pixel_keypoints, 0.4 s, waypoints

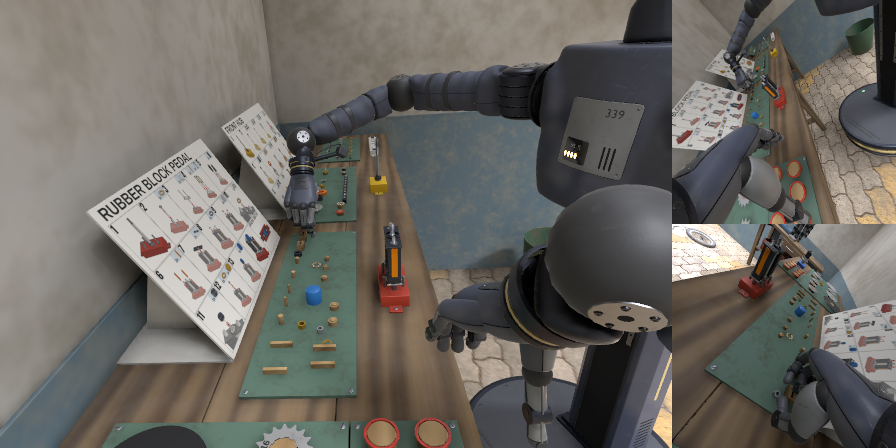R -60 16 981, 7 90 42, -2 42 -91, 9, tips 17 30 107, 18 64 108, 6 43 74, -10 41 66, -22 39 59. L 155 150 381, 6 91 42, 19 40 -90, 96, tips 15 12 123, 21 -106 124, 4 -106 125, -13 -107 122, -28 -104 102. Base. Camera 447, -7 -90 -42

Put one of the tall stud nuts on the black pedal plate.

R471452510476515513475525507t500500500i499500500m500500500r500500500l501500499 L675571500 B500500500
